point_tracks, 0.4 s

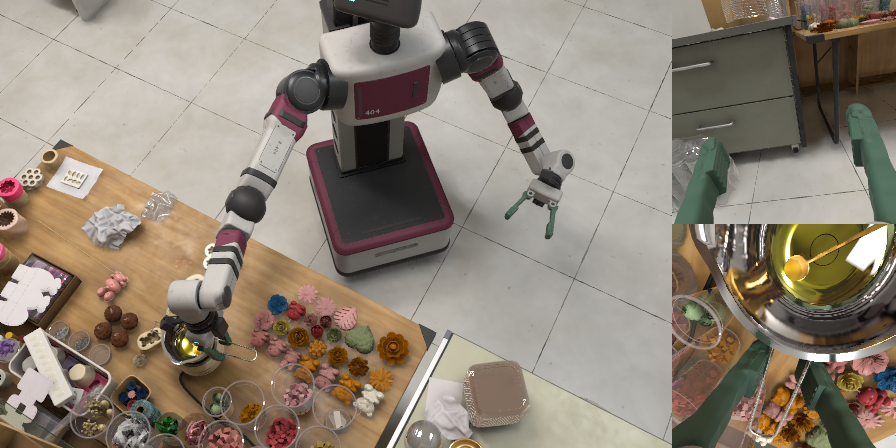R -256 275 1460, 19 62 76, 31 -77 55, 22. L 512 0 1742, -49 81 -33, -87 -45 19, 100. Camera 2018, -5 -47 -88
0: (201.3, 319.2, 1.368)
1: (215.9, 355.0, 1.448)
2: (223.6, 338.3, 1.471)
10: (545.5, 187.5, 1.782)
11: (507.1, 213.0, 1.754)
12: (549.0, 233.5, 1.731)

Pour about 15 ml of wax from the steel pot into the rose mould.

0: (197.6, 313.5, 1.354)
1: (213.4, 348.1, 1.436)
2: (219.6, 335.1, 1.454)
